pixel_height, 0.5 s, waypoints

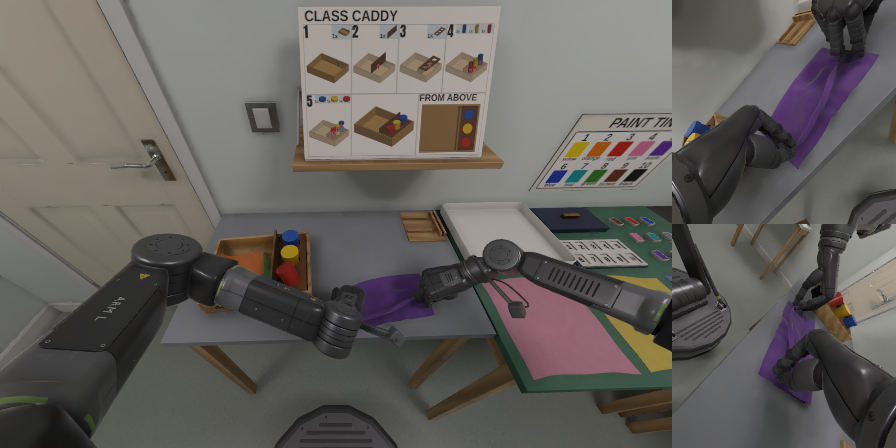R 246 588 305, -7 99 13, -99 -5 -14, 0, tips 12 43 124, 23 47 125, 6 55 127, -10 43 56, -22 41 51. L 44 587 267, 1 100 5, -24 5 -97, 0, tips 17 -37 126, 26 -51 126, 8 -50 126, -10 -43 56, -22 -41 51. Base. Head 0 42. Camera 613, 0 70 72, 100 0 0

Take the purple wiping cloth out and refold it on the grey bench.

R430303025500500500525t503481500i502520501m500515498r500497508l501498507 L351318026500500500523t499514499i499486499m498482500r500503511l501503506 B500499500
